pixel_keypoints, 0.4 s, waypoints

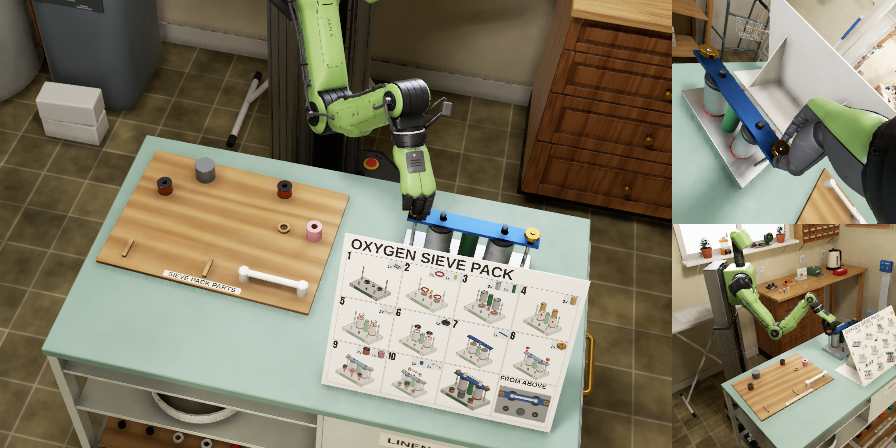R 156 -30 1775, -4 63 78, 20 77 -61, 11, tips 15 28 124, 16 65 125, 7 44 67, -10 40 59. Base. Camera 1500, 4 -63 -78

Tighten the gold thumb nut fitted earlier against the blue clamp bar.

R587413500578470498580482501t511541479i508460478m500500499r500500500 B500500500
